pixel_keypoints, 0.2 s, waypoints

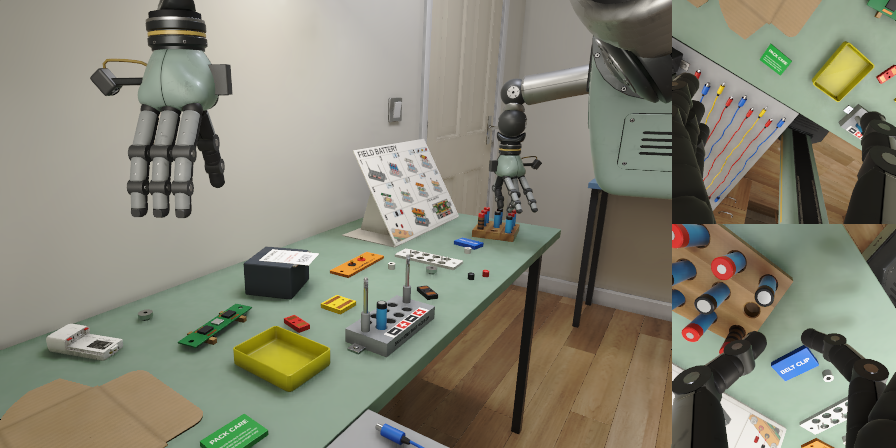R 487 -54 1348, 1 96 26, 21 26 -94, 28, tips 0 -24 145, 23 103 129, 0 22 147, -23 103 129. L -164 -42 532, 1 96 27, 13 -27 95, 126, tips 0 76 145, 23 -74 147, 0 -74 147, -23 -74 147. Base. Camera 428, -1 -96 -27

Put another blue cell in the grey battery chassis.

R675410516666467518678473513t500500500i500500500m500500500r500500500 L346279500
